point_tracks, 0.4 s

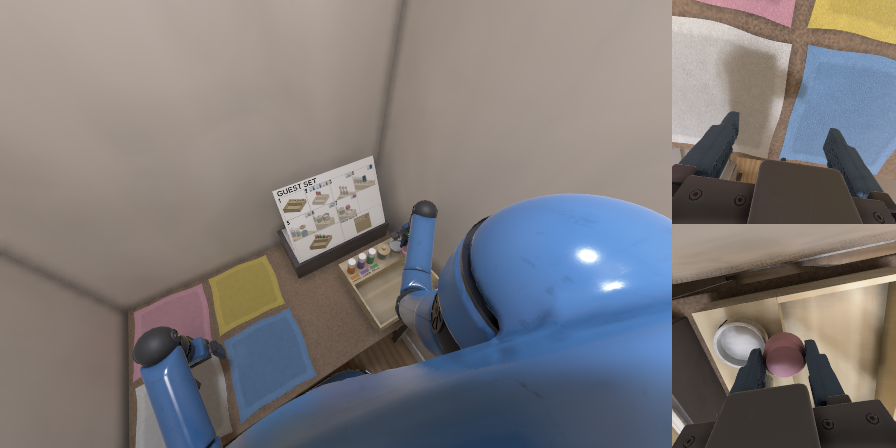R 289 102 933, 0 64 77, 50 67 -55, 45. L -376 397 662, 0 63 77, 87 -38 31, 94. Base. Camera 911, 0 -63 -78
0: (415.1, 230.0, 0.841)
1: (401.7, 242.6, 0.951)
2: (412.5, 254.3, 0.915)
10: (181.2, 354.3, 0.569)
11: (223.2, 351.4, 0.680)
12: (181.2, 374.3, 0.644)
base: (0.000, 0.000, 0.000)

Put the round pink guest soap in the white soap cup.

0: (406.0, 221.3, 0.875)
1: (394.4, 234.5, 0.985)
2: (403.8, 245.0, 0.951)
10: (180.9, 354.4, 0.569)
11: (222.9, 351.4, 0.680)
12: (180.9, 374.4, 0.644)
